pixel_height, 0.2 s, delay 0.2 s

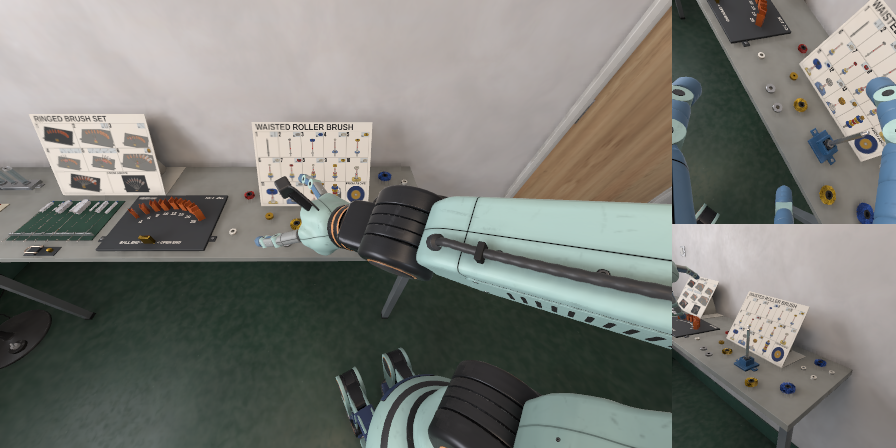R -69 327 282, -54 61 59, 77 7 64, 142, tips 0 -82 147, 71 41 147, -71 41 147. Base. Camera 634, 0 77 64, 100 0 0

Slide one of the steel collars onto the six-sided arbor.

R292217308500500500481t500512500i489493500m511493500
